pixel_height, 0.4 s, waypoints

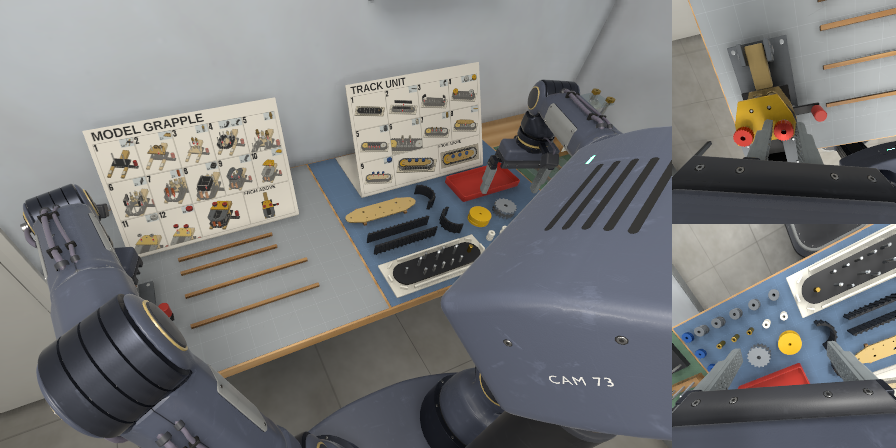R 426 588 676, 0 100 0, -100 0 -6, 110. L -365 623 377, 0 100 0, 99 0 12, 29. Base. Camera 749, 3 73 68, 100 -4 0

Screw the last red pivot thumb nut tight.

R509186161500499500500 L121299127500454500474 B500500500
